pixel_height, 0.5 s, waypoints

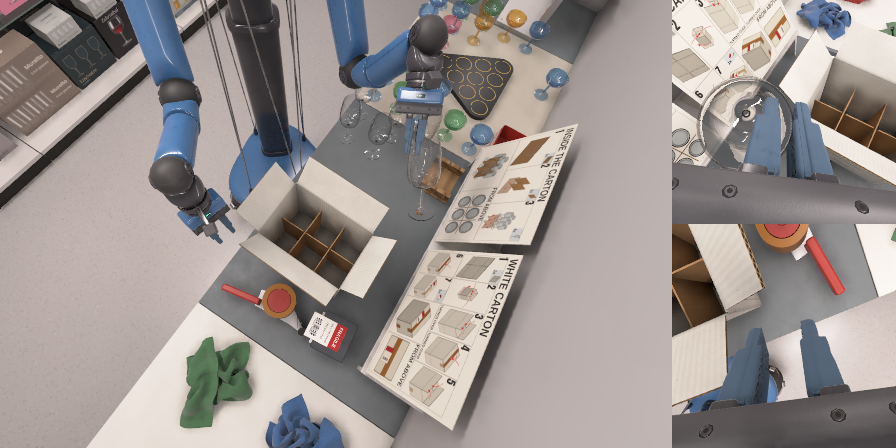R -227 788 237, 22 95 -22, -71 0 -71, 30. L 217 606 389, -3 59 -81, -97 17 16, 12. Base. Camera 1105, 7 94 32, 100 -7 0

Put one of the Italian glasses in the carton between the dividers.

R222231317500500500500 L383169535504528512488 B500500500
